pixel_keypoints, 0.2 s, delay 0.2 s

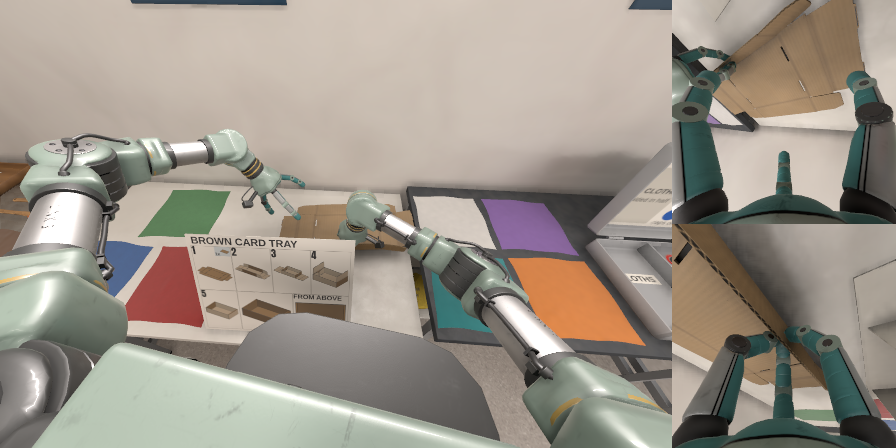R 42 72 782, -11 48 87, -88 37 -31, 0, tips 0 -7 145, 8 5 147, -5 2 146. L -153 -68 739, 49 53 69, -87 29 39, 142, tips 0 81 147, 71 -41 146, -71 -41 146. Base. Head 12 50. Camera 1505, 0 -64 -77

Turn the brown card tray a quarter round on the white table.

R520499475520517489506526476t500524482i466481469m530484471 L427431500437477492469457508t500484500i482510501m518510501 B500500500 E500500
